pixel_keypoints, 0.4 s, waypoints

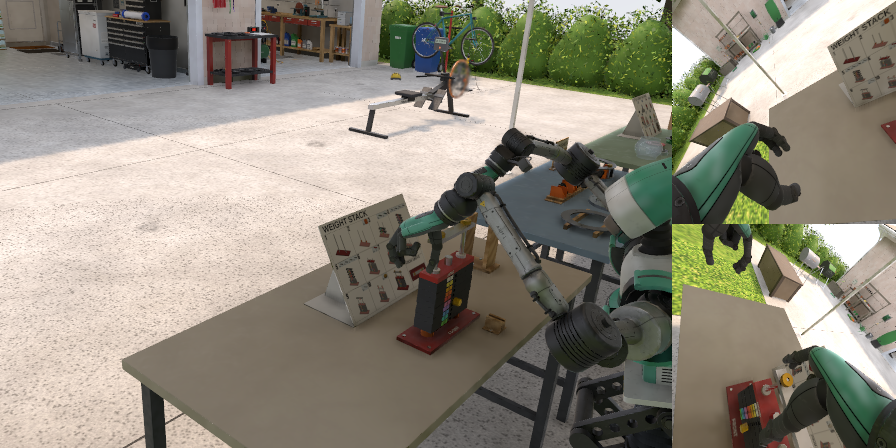R 328 -12 1549, -7 93 37, -99 -2 -13, 96, tips 15 -10 124, 24 104 125, 7 103 126, -10 40 66, -22 39 59. L 166 83 1296, -6 93 37, 90 20 -37, 48, tips 15 -15 124, 24 -78 126, 6 -78 125, -10 -41 66, -21 -39 60. Base. Camera 907, 5 -93 -37

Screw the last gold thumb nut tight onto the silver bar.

R656421486669490487628489487t500498500i500502500m500503500r500500500l500500500 L584478500592563501563553500t500501500m500500500r500500500l500500500 B500500500
